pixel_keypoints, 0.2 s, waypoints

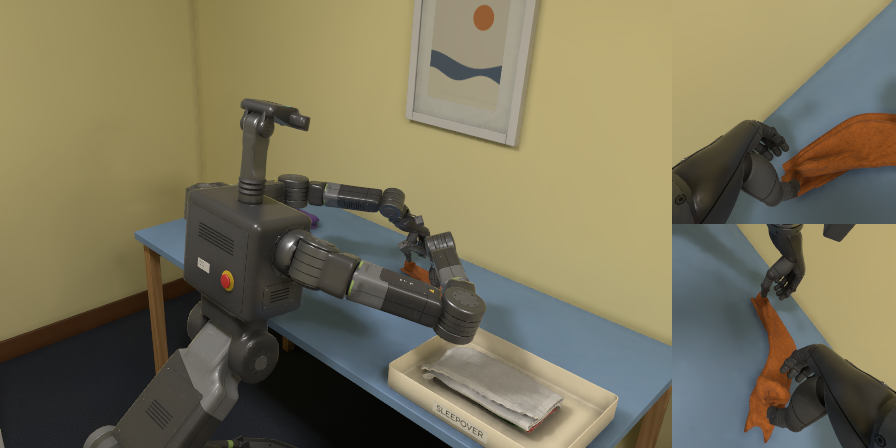R 286 197 1809, -3 92 40, 36 -36 86, 52, tips 15 14 124, 21 80 125, 4 80 126, -13 81 122, -28 83 109. L 253 100 2014, -3 92 39, -80 21 -56, 44, tips 15 -17 124, 21 -76 125, 4 -76 125, -13 -76 122, -28 -79 110. Base. Camera 1721, 3 -92 -40

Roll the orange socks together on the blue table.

R603535487596602487602585487t500499500i500500500m500500500r500500500l500500500 L576471489563527489582521489t500501500i500500500m500500500r500500500l500500500 B500500500
